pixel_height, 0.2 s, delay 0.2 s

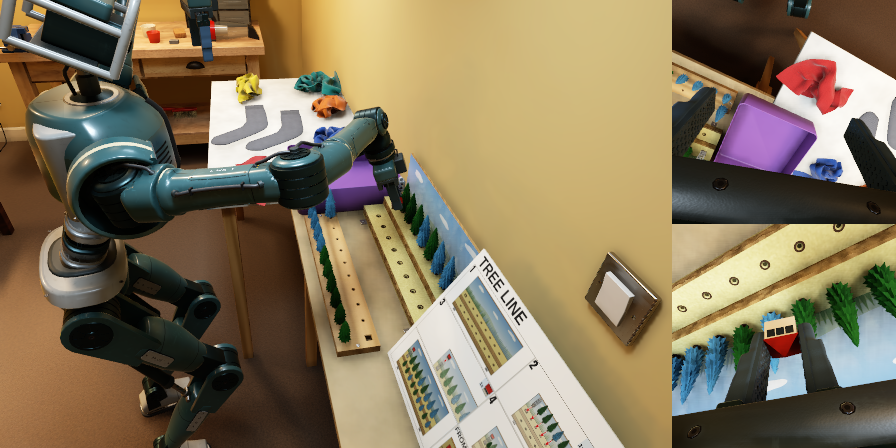R 163 605 894, 37 93 -2, 5 0 100, 25. L -292 312 1053, 0 100 0, -43 0 90, 110. Base. Camera 758, 2 61 80, 100 -3 0

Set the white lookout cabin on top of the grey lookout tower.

R400175161500477499497 L201047446 B500500500
